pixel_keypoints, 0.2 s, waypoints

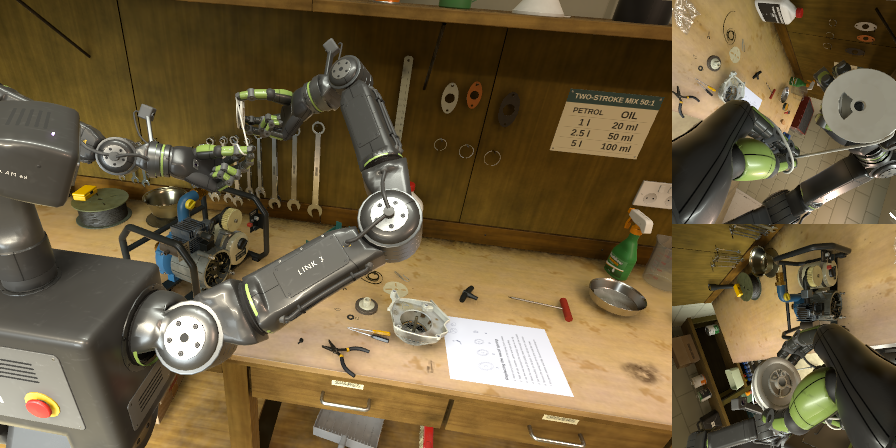R -179 -224 802, -99 1 -12, -11 43 90, 61, tips 14 8 124, 24 83 125, 6 84 125, -10 43 56, -22 41 51. L -165 -133 759, 93 -18 -31, -35 -34 -87, 0, tips 15 -42 126, 24 -50 125, 6 -48 125, -10 -42 57, -22 -41 52. Camera 770, 7 -86 -50

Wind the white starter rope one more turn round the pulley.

R469332500407312509411346492t502521498i498490499m500488498r500499500l500500500 L357415458410376467416388465t500487496i498507498m500503498r500500500l501500501
